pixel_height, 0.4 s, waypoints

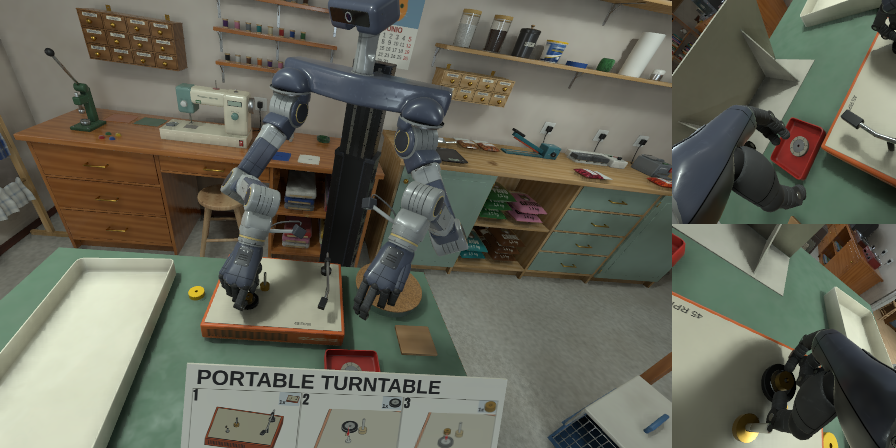R -129 572 482, -1 100 0, -20 0 -98, 14, tips 18 26 106, 18 67 108, 6 44 68, -10 40 60, -22 40 54. L 144 483 437, 0 100 0, 53 0 85, 60, tips 15 -9 124, 24 -84 125, 6 -85 125, -10 -40 66, -22 -39 60. Base. Camera 634, 8 56 82, 99 -14 0

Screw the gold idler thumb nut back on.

R246299063501400499499t500501500i500500500m500500506r500500505l500498504 L369299152500500500501t500500500i500500500m500500500r500500500l500500499 B500500500
